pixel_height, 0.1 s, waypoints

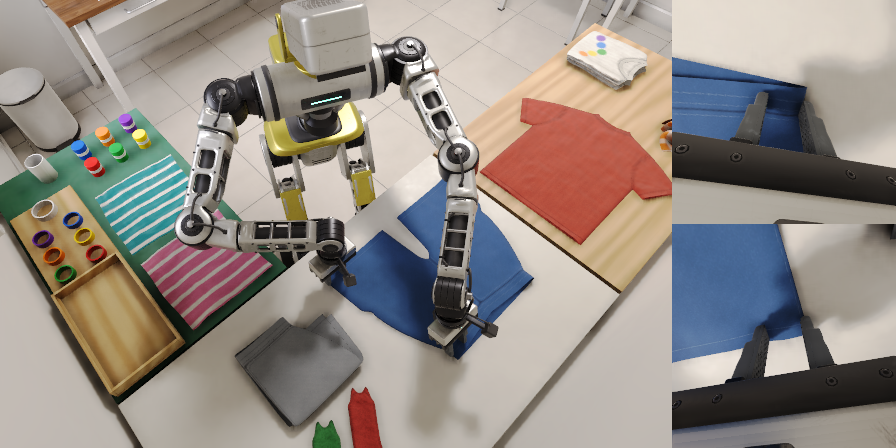R -39 1046 472, 1 100 0, -74 0 -67, 36. L 245 1044 290, 21 95 -23, -74 0 -67, 35. Base. Camera 1061, -3 86 51, 100 3 0

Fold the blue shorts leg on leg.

R333274013501501500500 L454344014501501500500 B500500500
